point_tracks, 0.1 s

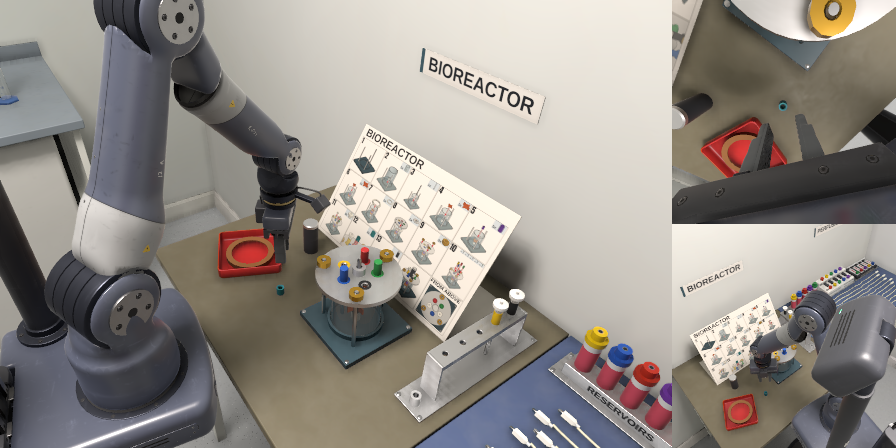R -108 54 1000, -2 80 60, -6 60 -80, 31. Base. Camera 772, 2 -80 -60
0: (278.6, 200.5, 0.928)
1: (283.0, 241.9, 1.020)
2: (279.4, 258.0, 0.979)
base: (0.000, 0.000, 0.000)

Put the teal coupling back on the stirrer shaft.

0: (275.7, 214.9, 0.955)
1: (275.0, 254.7, 1.045)
2: (282.3, 269.7, 1.008)
